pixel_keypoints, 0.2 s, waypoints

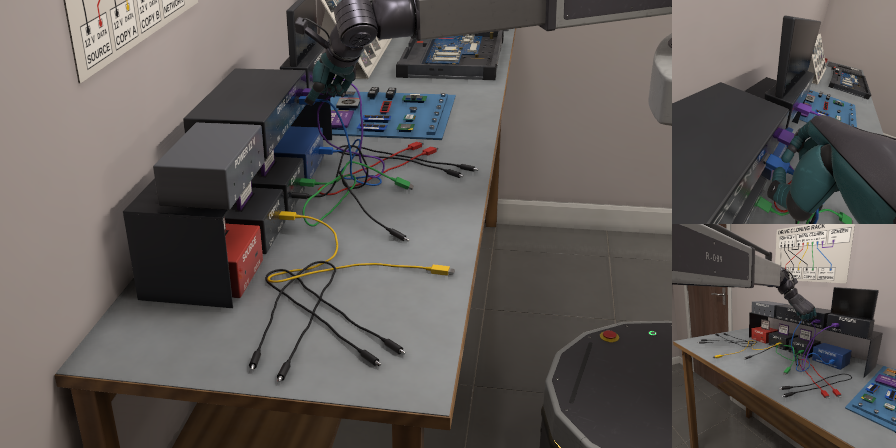R -49 -235 1742, -42 82 38, 13 -36 92, 0, tips 19 33 107, 19 55 104, 7 33 70, -8 29 64, -17 31 57. Base. Camera 777, -4 -89 -46

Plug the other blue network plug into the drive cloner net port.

R496237501469321501471318501t501519484i505479481m500500500r500500499l501500501 B500500500
